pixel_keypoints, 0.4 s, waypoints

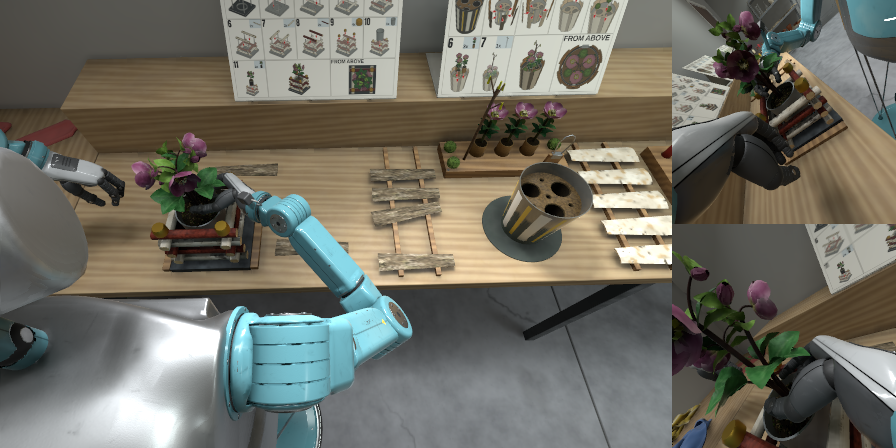R -300 -53 751, -95 28 10, -18 -80 57, 21, tips 16 21 124, 15 71 126, 6 44 73. L -508 -52 771, 1 51 86, -98 17 -10, 14, tips 16 -32 125, 21 -62 125, 4 -61 125. Base. Camera 787, -1 -51 -86

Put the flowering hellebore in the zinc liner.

R444436499392469501392451496t500500500i500500500m500499501 L237411500t500501500i500500500m500500500
